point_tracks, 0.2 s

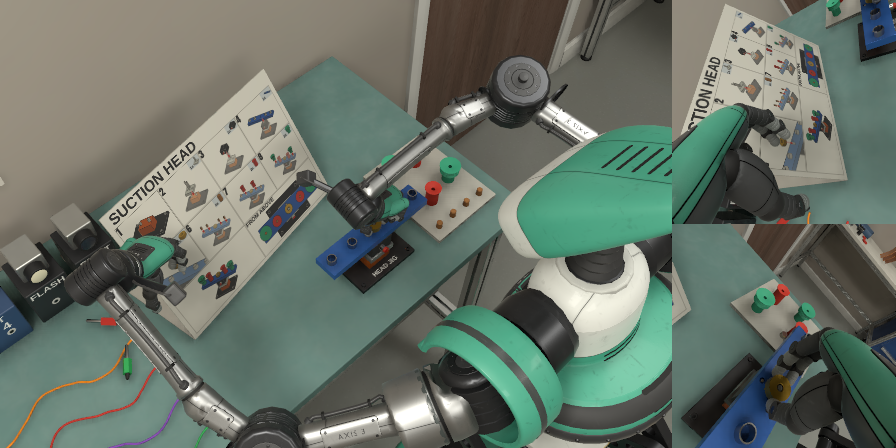R 70 -1 1361, 1 56 83, 54 -70 47, 22, tips 15 27 124, 24 65 126, 5 64 125, -10 43 55, -22 42 50. L -274 98 1198, 0 55 83, -29 80 -53, 65, tips 15 -7 125, 24 -87 126, 7 -87 125, -10 -41 66, -21 -39 59. Base. Camera 2099, -1 -56 -83
0: (375.8, 182.7, 1.262)
1: (367.2, 230.3, 1.351)
2: (379.2, 214.2, 1.371)
3: (0.015, 0.027, 0.124)
4: (0.024, 0.065, 0.126)
5: (0.005, 0.064, 0.125)
6: (-0.010, 0.043, 0.055)
7: (-0.022, 0.042, 0.050)
10: (150.1, 244.6, 1.098)
11: (154.7, 306.5, 1.175)
12: (176.1, 262.2, 1.220)
13: (0.015, -0.007, 0.125)
14: (0.024, -0.087, 0.126)
15: (0.007, -0.087, 0.125)
16: (-0.010, -0.041, 0.066)
17: (-0.021, -0.039, 0.059)
base: (0.000, 0.000, 0.000)

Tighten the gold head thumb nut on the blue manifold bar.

0: (375.1, 182.7, 1.262)
1: (367.4, 230.3, 1.352)
2: (377.7, 214.1, 1.372)
3: (0.014, 0.026, 0.124)
4: (0.024, 0.065, 0.125)
5: (0.005, 0.065, 0.125)
7: (-0.022, 0.041, 0.050)
10: (149.7, 244.6, 1.099)
11: (154.4, 306.6, 1.176)
12: (175.9, 262.2, 1.221)
15: (0.007, -0.086, 0.125)
